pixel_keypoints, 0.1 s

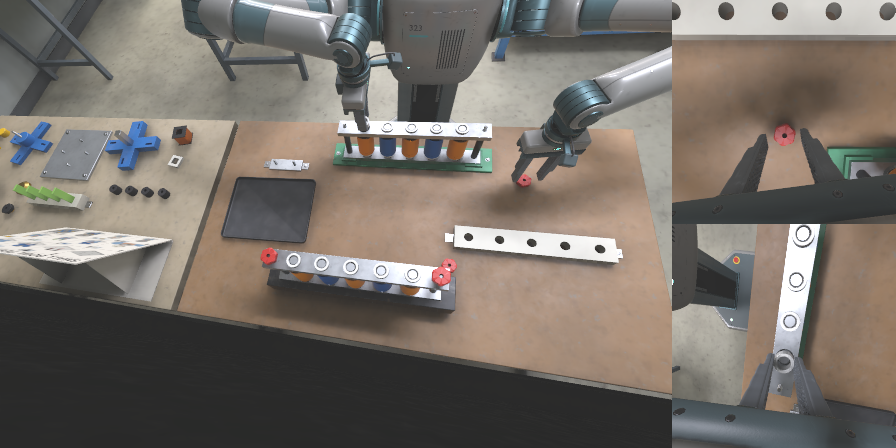R 72 -277 840, 19 25 95, -14 96 -23, 31. L 513 -130 843, 16 39 91, -99 5 15, 52. Base. Camera 844, -16 -38 -91

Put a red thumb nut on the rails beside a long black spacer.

R520300503526339498526349506 L709387504 B500500500
